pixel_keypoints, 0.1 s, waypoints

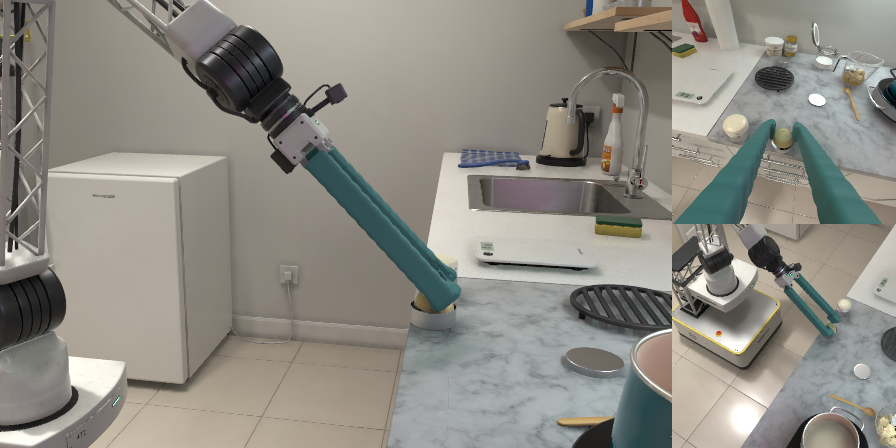R 147 85 953, 68 72 12, -9 24 -97, 45. Camera 374, 1 -97 -24

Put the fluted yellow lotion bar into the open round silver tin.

R540502503599577496600596506
